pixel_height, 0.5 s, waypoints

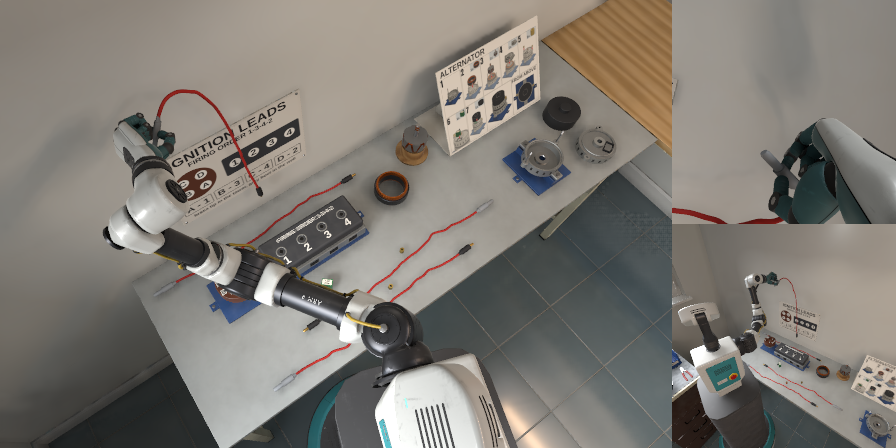R -340 740 552, 22 36 91, -96 -11 27, 0, tips 19 34 106, 19 53 109, 7 45 63, -10 43 56, -22 42 51. Base. Camera 1374, -1 90 43, 100 1 0

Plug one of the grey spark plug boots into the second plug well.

R157126634500500500499t500516490i505479484m500500500r500500500l500500500
